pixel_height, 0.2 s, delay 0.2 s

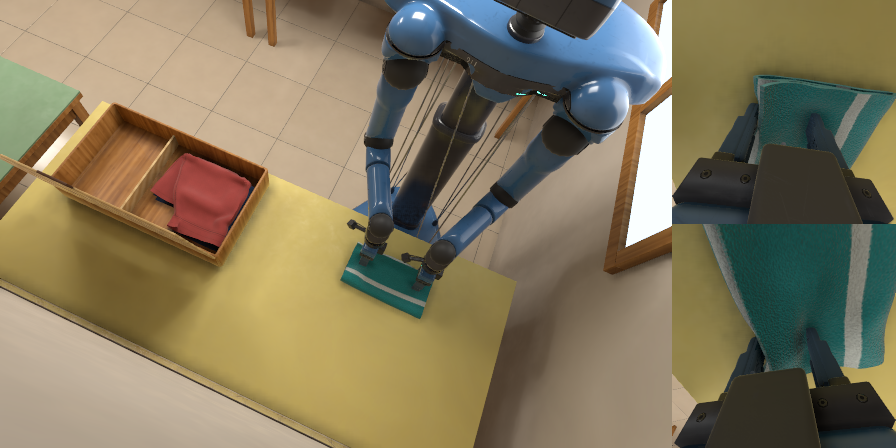R 234 1384 466, -4 99 -9, -41 -10 -91, 52. L 416 1385 385, -5 99 -10, -40 -11 -91, 59. Base. Camera 1403, 8 92 39, 100 -9 0

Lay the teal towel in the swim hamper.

R365256018497500501485 L418280017498500501492 B500500500
